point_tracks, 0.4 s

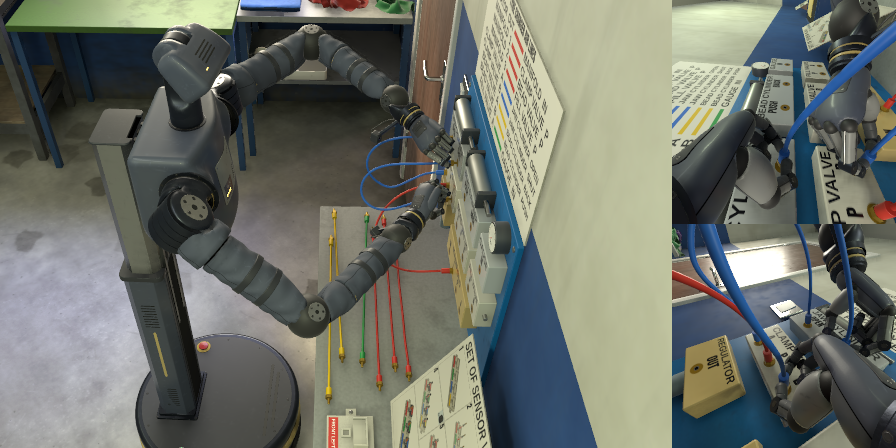R 284 -66 1752, 77 1 64, -1 -100 3, 3, tips 19 34 107, 19 58 107, 7 45 62, -10 43 56, -22 42 51. L 284 -146 1675, 76 60 25, 2 -40 92, 3, tips 19 -34 107, 18 -58 107, 7 -45 63, -10 -43 55, -22 -42 51. Base. Camera 2197, 1 -73 -68
0: (412.0, 195.9, 1.676)
1: (444.5, 202.0, 1.752)
2: (444.4, 193.2, 1.753)
3: (0.019, 0.034, 0.107)
4: (0.019, 0.058, 0.107)
5: (0.007, 0.045, 0.062)
6: (-0.010, 0.043, 0.056)
7: (-0.022, 0.042, 0.051)
10: (414.5, 133.0, 1.645)
11: (449.2, 162.4, 1.685)
12: (450.4, 165.4, 1.664)
13: (0.019, -0.034, 0.107)
14: (0.018, -0.058, 0.107)
15: (0.007, -0.045, 0.063)
16: (-0.010, -0.043, 0.055)
17: (-0.022, -0.042, 0.051)
base: (0.000, 0.000, 0.000)

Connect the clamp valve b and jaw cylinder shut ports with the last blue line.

0: (414.4, 196.3, 1.676)
1: (446.7, 201.9, 1.753)
2: (446.6, 194.2, 1.753)
3: (0.020, 0.050, 0.098)
4: (0.022, 0.043, 0.097)
7: (-0.021, 0.041, 0.051)
10: (415.6, 132.6, 1.647)
11: (450.5, 162.0, 1.685)
12: (451.6, 164.6, 1.667)
13: (0.019, -0.049, 0.099)
14: (0.021, -0.043, 0.097)
17: (-0.022, -0.042, 0.050)
